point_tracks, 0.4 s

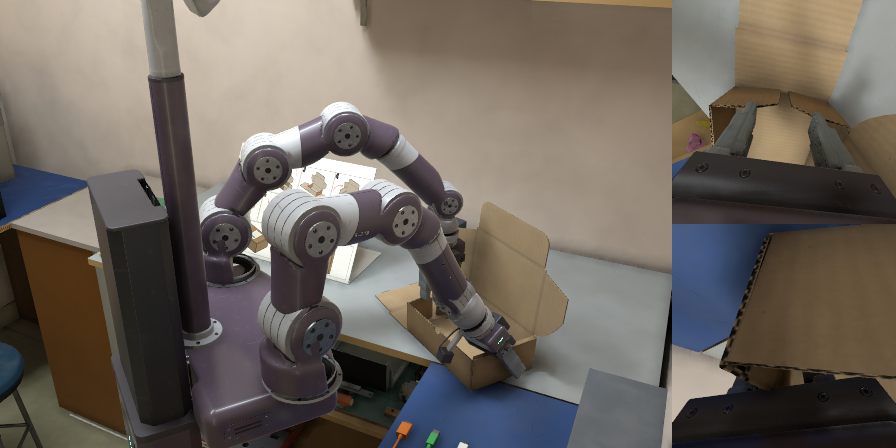R 350 285 1339, 58 69 43, -45 -17 88, 34. L 231 149 1496, 1 90 44, 89 -21 40, 62. Camera 874, -1 -90 -44
0: (479.7, 327.5, 1.287)
1: (518.3, 369.5, 1.315)
2: (500.0, 360.0, 1.363)
10: (440.8, 241.8, 1.444)
11: (452.9, 284.7, 1.513)
12: (422.4, 293.8, 1.480)

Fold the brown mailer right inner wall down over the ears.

0: (478.5, 332.8, 1.294)
1: (517.6, 374.3, 1.321)
2: (499.6, 365.0, 1.368)
10: (439.0, 247.7, 1.449)
11: (450.8, 290.4, 1.518)
12: (419.9, 299.4, 1.484)
